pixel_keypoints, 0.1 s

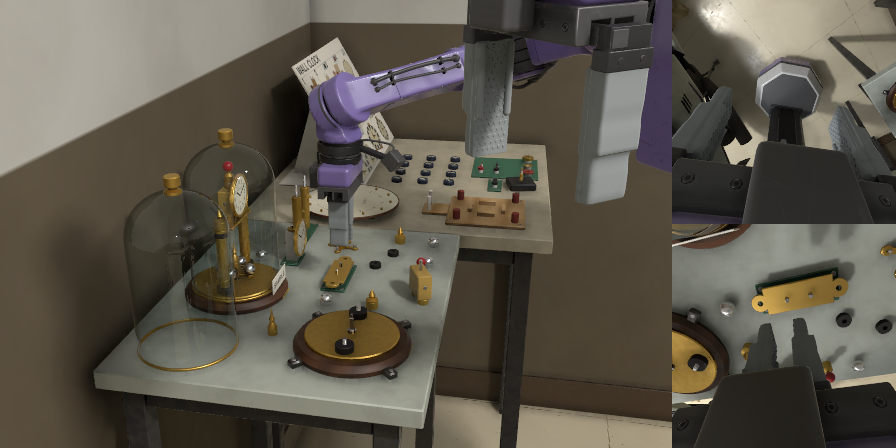R 9 16 1203, 1 93 36, 25 -35 90, 19. L 124 -42 464, 2 93 37, -44 -33 84, 94. Base. Camera 551, -2 -93 -37

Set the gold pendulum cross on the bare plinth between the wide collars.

R504385559500495560507482558 L718112500644365500769436500 B500500500
